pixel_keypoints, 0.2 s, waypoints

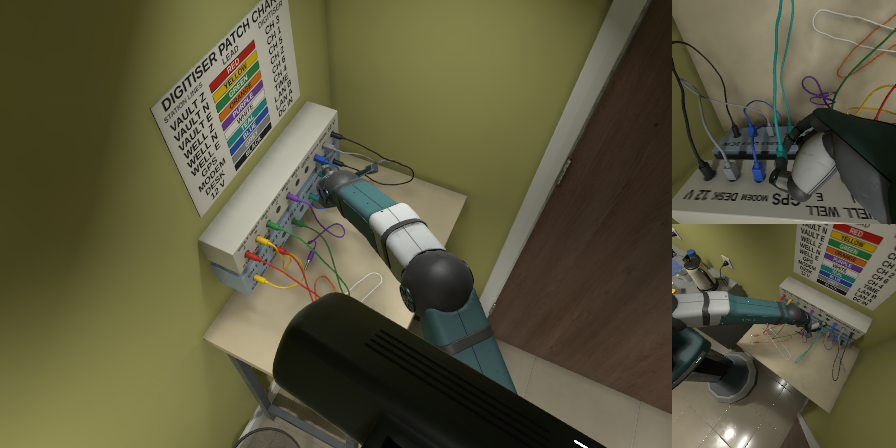R -32 -122 1206, -27 -65 71, -4 75 66, 3, tips 17 33 107, 19 57 108, 6 45 63. Base. Camera 2004, -4 -57 -82

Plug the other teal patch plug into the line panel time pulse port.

R497470501483421503483428499t502516490i502484489m500500500 B500500500
